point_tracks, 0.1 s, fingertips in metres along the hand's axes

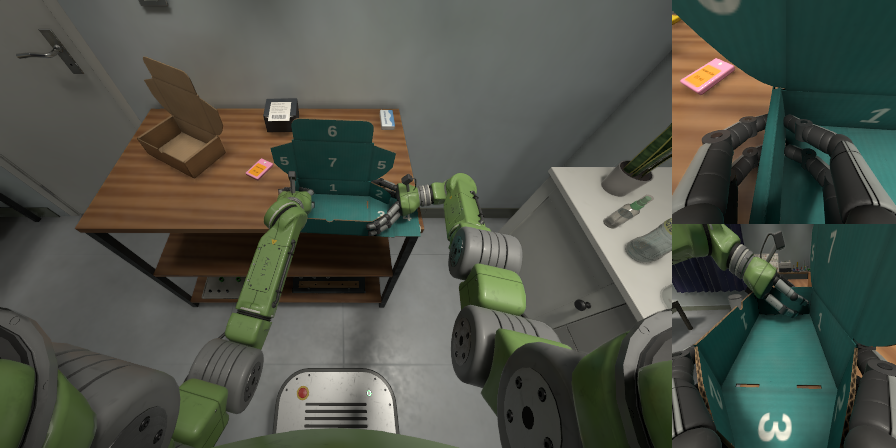R 91 -56 804, -96 14 24, 2 -83 55, 126, tips 19 -88 135, 18 72 145, -18 72 146, -18 -87 138. L -114 -88 840, -1 -31 95, 100 2 2, 8, tips 19 6 145, 18 -19 146, -18 -19 145, -18 8 142. Base. Head 0 56. Camera 1478, 0 -56 -83
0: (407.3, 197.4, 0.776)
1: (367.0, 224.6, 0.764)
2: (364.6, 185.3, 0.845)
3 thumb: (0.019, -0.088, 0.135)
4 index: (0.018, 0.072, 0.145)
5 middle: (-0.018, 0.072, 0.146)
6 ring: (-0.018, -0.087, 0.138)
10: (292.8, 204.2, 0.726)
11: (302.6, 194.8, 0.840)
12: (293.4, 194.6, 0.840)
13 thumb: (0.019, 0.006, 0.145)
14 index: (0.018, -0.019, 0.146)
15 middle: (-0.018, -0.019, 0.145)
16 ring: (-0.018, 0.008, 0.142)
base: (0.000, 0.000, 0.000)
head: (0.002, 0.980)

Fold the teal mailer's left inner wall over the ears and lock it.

0: (408.6, 197.5, 0.777)
1: (368.8, 225.1, 0.764)
2: (365.7, 185.9, 0.845)
3 thumb: (0.018, -0.081, 0.139)
4 index: (0.018, 0.050, 0.149)
5 middle: (-0.018, 0.034, 0.152)
6 ring: (-0.018, -0.042, 0.149)
10: (289.2, 204.4, 0.725)
11: (301.6, 195.0, 0.839)
12: (292.0, 194.6, 0.839)
13 thumb: (0.019, 0.007, 0.145)
15 middle: (-0.018, -0.020, 0.145)
16 ring: (-0.018, 0.009, 0.143)
base: (0.000, 0.000, -0.001)
head: (0.003, 0.980)
